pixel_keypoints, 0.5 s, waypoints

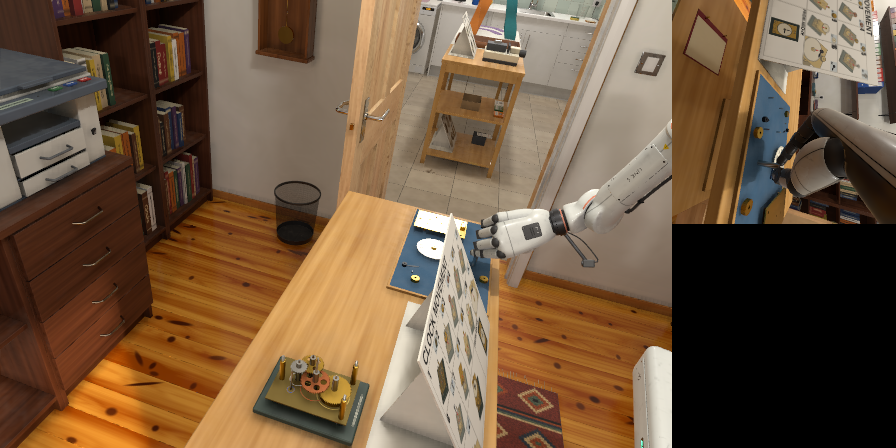R 377 70 1210, -43 20 88, -86 20 -47, 0, tips 21 51 177, 23 78 179, 9 62 94, -14 58 83, -30 58 75. Base. Camera 1537, 10 -84 -54

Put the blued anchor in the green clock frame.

R681512486648523489641526485t501508498i501492498m500501496r499502497l500501497 B500500500
